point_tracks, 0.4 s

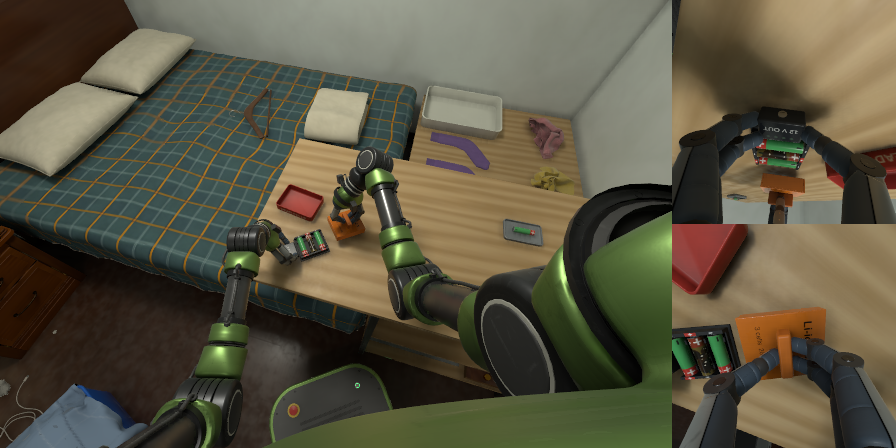R 33 -15 956, -1 53 85, 92 -32 21, 7, tips 0 -11 144, 12 13 146, -12 13 146. L -148 77 943, 41 39 83, -37 -76 54, 41, tips 0 27 143, 12 -33 146, -12 -30 144. Base. Camera 1647, 0 -53 -85
0: (347.1, 195.3, 0.854)
1: (341.6, 219.5, 0.953)
2: (349.4, 216.9, 0.959)
3: (0.000, -0.011, 0.144)
4: (0.012, 0.013, 0.146)
5: (-0.012, 0.013, 0.146)
10: (264.7, 233.8, 0.844)
11: (284.9, 240.0, 0.959)
12: (290.5, 255.6, 0.926)
13: (0.000, 0.027, 0.143)
14: (0.012, -0.033, 0.146)
15: (-0.012, -0.030, 0.144)
base: (0.000, 0.000, 0.000)

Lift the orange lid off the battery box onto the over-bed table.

0: (347.6, 199.0, 0.873)
1: (343.4, 222.1, 0.973)
2: (349.0, 220.1, 0.977)
3: (0.000, 0.023, 0.122)
4: (0.012, -0.019, 0.127)
5: (-0.012, -0.017, 0.129)
10: (266.5, 238.4, 0.855)
11: (285.8, 245.6, 0.968)
12: (290.0, 257.4, 0.945)
13: (0.000, -0.010, 0.125)
14: (0.012, 0.003, 0.134)
15: (-0.012, 0.002, 0.134)
